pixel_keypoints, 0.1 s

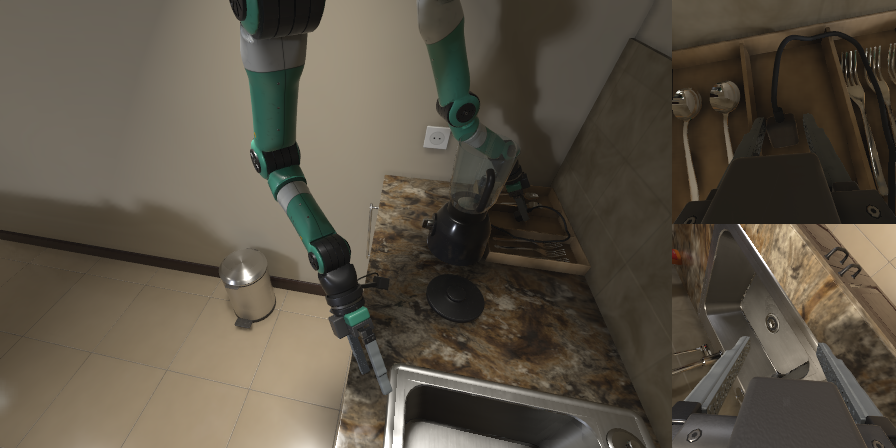R 71 283 597, 34 94 7, -33 5 94, 80. L 621 -41 1054, 54 72 43, -30 65 -70, 45. Base. Camera 922, -1 -74 -68

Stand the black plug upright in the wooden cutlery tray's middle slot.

R515636500549741500526709500 L669443508688489501684471501 B500500500
